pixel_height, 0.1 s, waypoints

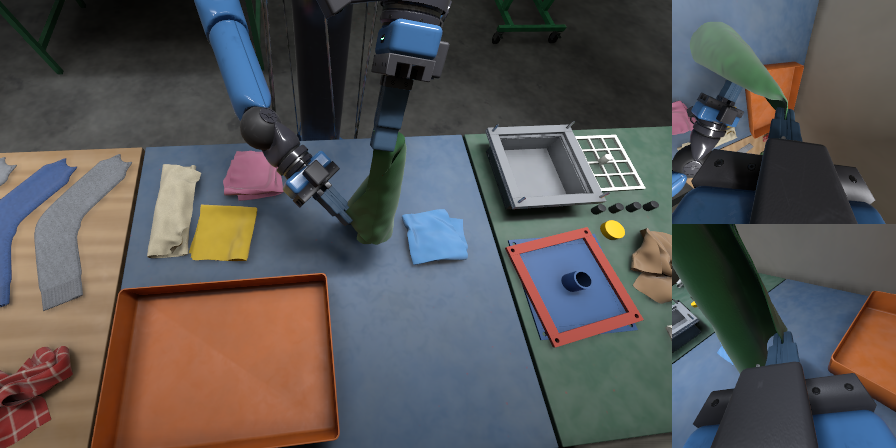R 50 519 233, 71 34 -61, -65 0 -76, 2. L 78 310 248, -10 77 -63, 2 -63 -78, 2. Base. Camera 704, 5 92 39, 100 -6 0

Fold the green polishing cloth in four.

R346215186500500500498 L383138394500500500498 B500500500
